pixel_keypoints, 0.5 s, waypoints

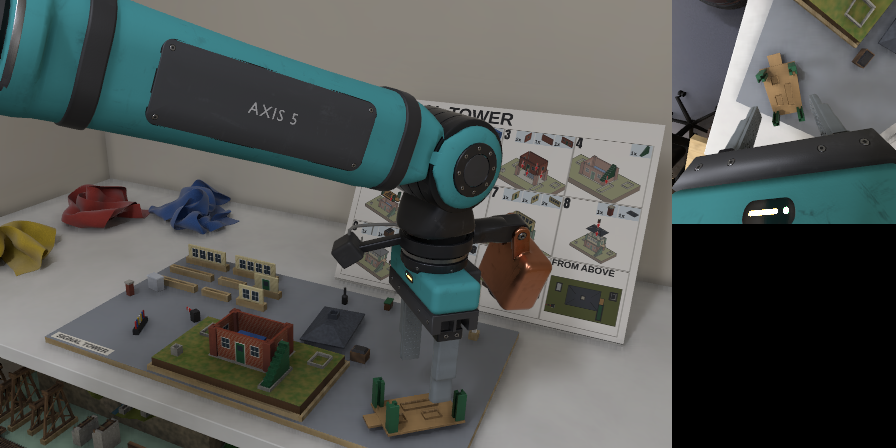R 91 148 669, -2 93 36, -28 -35 89, 68. Camera 450, 2 -93 -36

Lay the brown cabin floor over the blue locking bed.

R588619523598808524565733521
